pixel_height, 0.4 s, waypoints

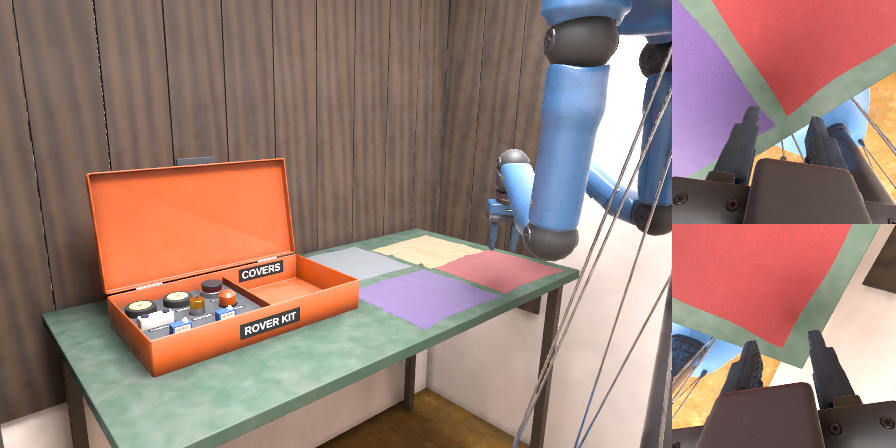R 653 366 1443, -10 99 6, 29 -3 96, 44. L 449 368 1265, 0 99 11, 99 2 -11, 44. Base. Camera 492, 0 24 97, 100 -1 0

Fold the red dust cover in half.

R556236102499448493500 L505254101494543501500
